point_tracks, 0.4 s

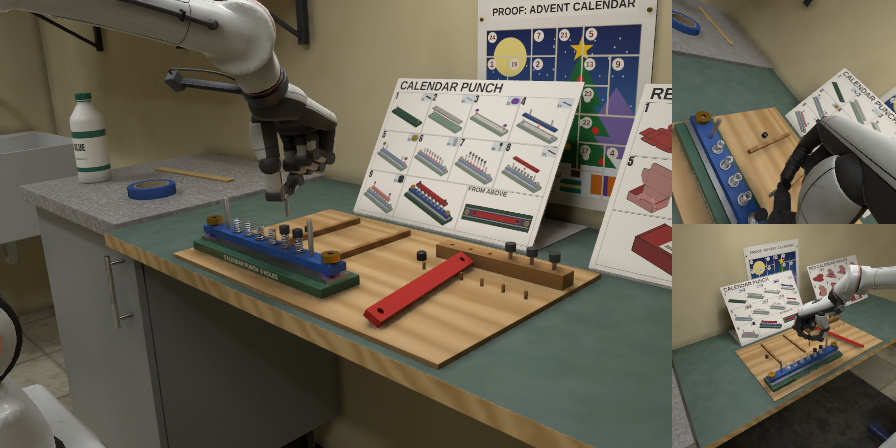R -73 -40 1031, 9 94 34, 33 -35 88, 2, tips 25 49 154, 26 81 156, 9 64 89, -14 61 79, -31 60 72. Base. Camera 1229, -5 -96 -28
0: (279.3, 121.0, 0.991)
1: (285.4, 199.7, 1.022)
2: (291.0, 195.2, 1.041)
3: (0.025, 0.049, 0.154)
4: (0.026, 0.081, 0.156)
5: (0.009, 0.064, 0.089)
6: (-0.014, 0.061, 0.079)
7: (-0.031, 0.060, 0.072)
base: (0.000, 0.000, 0.000)

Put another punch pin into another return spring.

0: (263.4, 130.1, 0.998)
1: (269.3, 207.8, 1.030)
2: (274.6, 203.7, 1.047)
3: (0.025, 0.054, 0.152)
4: (0.027, 0.075, 0.154)
5: (0.010, 0.064, 0.090)
7: (-0.030, 0.060, 0.072)
